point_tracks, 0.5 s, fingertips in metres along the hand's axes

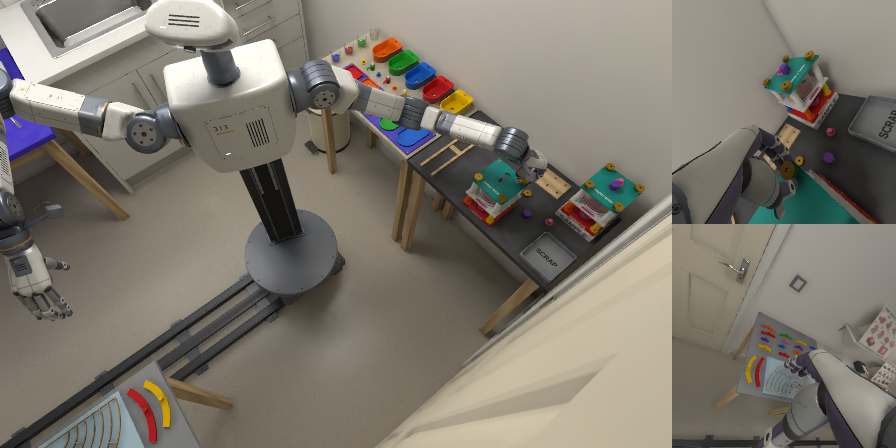R -621 150 950, 6 47 88, 30 83 -46, 96, tips 15 -12 123, 21 106 124, 4 106 125, -13 107 122, -28 104 102. L 590 -139 1296, 5 46 88, -97 23 -6, 18, tips 16 -30 124, 24 -64 125, 6 -62 125, -10 -40 63, -21 -40 57. Base. Camera 1276, -6 -47 -88
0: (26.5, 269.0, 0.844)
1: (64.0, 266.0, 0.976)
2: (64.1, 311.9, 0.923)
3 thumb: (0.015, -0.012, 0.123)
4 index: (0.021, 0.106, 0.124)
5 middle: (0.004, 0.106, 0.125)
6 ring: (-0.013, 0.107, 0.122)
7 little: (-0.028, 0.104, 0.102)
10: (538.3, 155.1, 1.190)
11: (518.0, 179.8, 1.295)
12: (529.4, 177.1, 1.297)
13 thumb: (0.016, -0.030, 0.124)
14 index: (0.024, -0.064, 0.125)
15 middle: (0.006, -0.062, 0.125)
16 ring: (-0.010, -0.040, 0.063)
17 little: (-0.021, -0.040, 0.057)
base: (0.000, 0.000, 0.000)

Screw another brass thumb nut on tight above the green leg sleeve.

0: (26.6, 269.0, 0.844)
1: (64.1, 266.0, 0.976)
2: (64.1, 311.9, 0.923)
10: (538.7, 155.0, 1.190)
11: (521.0, 176.4, 1.300)
12: (527.6, 180.5, 1.292)
13 thumb: (0.015, -0.041, 0.121)
14 index: (0.023, -0.058, 0.123)
15 middle: (0.006, -0.057, 0.123)
16 ring: (-0.010, -0.041, 0.057)
17 little: (-0.021, -0.041, 0.053)
